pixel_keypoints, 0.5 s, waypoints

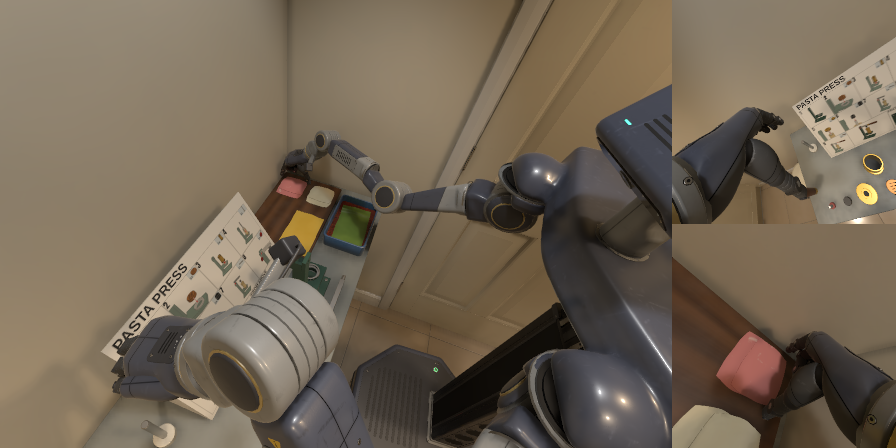R -154 -177 1189, -8 56 82, -94 -31 12, 65, tips 15 -8 124, 15 101 125, 6 43 74, -10 40 66, -21 39 59. L -172 173 379, -13 66 74, 96 27 -8, 96, tips 15 12 123, 21 -106 124, 4 -106 125, -13 -107 122, -28 -104 102. Base. Camera 1603, 12 -66 -74

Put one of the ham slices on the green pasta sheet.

R458398508468437508449428507t500500499i500500500m500500500r500500500l500500500 L330651499402734499315690501 B500500500
